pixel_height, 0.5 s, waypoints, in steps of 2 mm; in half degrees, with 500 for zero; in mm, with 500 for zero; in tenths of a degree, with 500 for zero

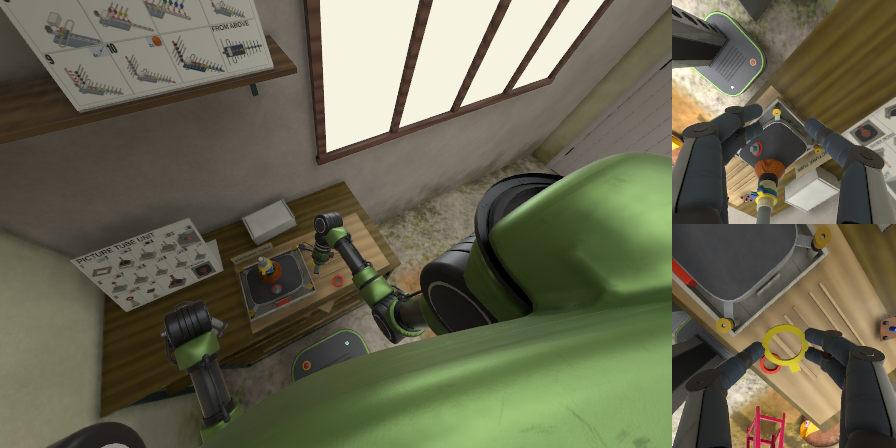R -72 863 354, -16 98 14, 16 -11 98, 42, tips 0 -30 145, 12 30 146, -12 29 146. L -381 747 100, 0 100 0, -92 0 40, 46, tips 0 31 145, 12 -31 147, -12 -31 146. Base. Camera 1820, 0 85 52, 100 0 0

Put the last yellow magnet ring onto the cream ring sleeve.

R273258548487565503486t500510497i500492498m500492498 L211323536500500500501t500500500i500500500m500499500 B500500500
